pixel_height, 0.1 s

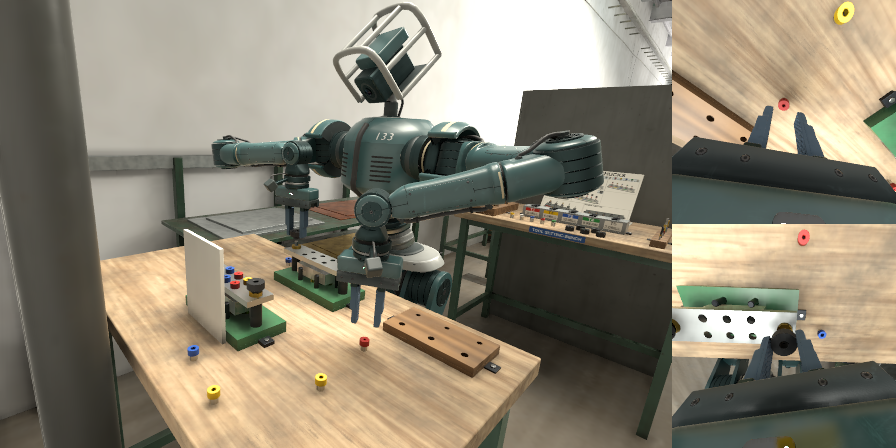R -93 267 944, 1 100 0, -85 1 52, 32. L 73 332 612, 0 100 1, -96 0 28, 31. Base. Camera 402, 1 25 97, 100 -5 0

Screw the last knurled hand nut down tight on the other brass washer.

R296231133500500500468 L365316070 B500500500
